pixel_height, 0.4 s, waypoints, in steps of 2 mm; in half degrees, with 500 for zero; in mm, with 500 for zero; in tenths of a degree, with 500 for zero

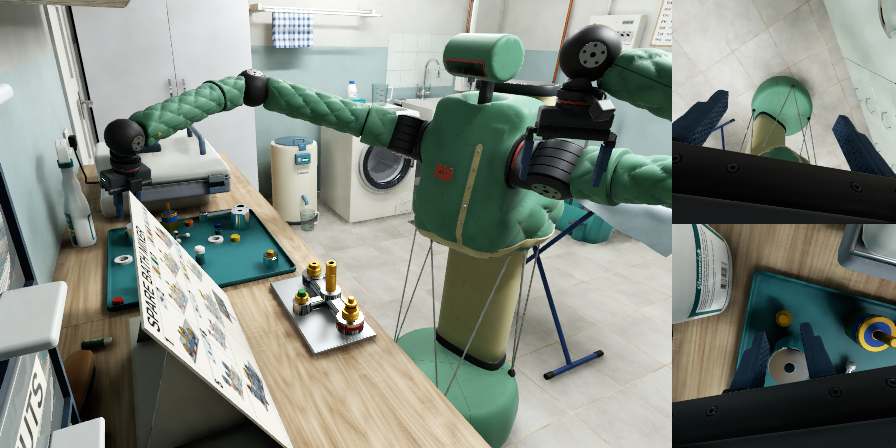R -544 436 1042, -21 97 16, 60 0 80, 34. L 414 227 744, 0 100 1, -96 0 29, 110. Base. Camera 1384, 1 41 91, 100 -2 0

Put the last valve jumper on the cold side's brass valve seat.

R126216462501502501500 L558175579 B500500500
